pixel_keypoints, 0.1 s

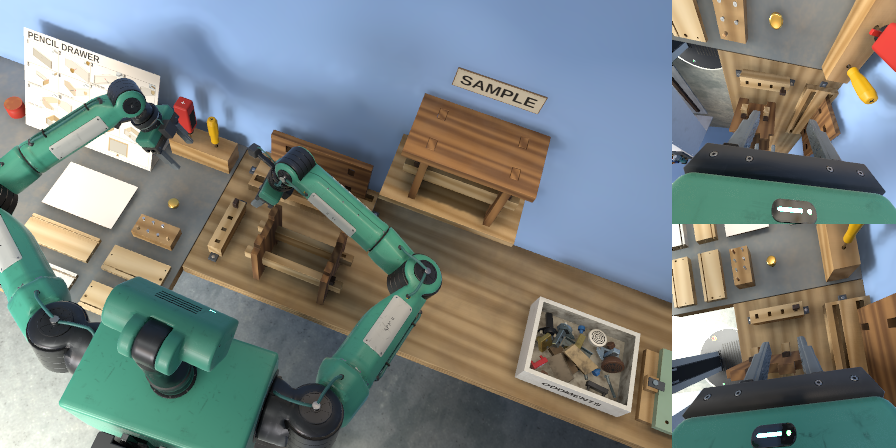R -193 -73 1519, -49 27 83, 35 -81 47, 40. L -392 -182 1511, 39 50 77, 31 -86 40, 70. Base. Camera 1541, 9 -47 -88

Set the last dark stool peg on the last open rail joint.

R429423523405459521415432520 L315351496354381493337421489 B500500500
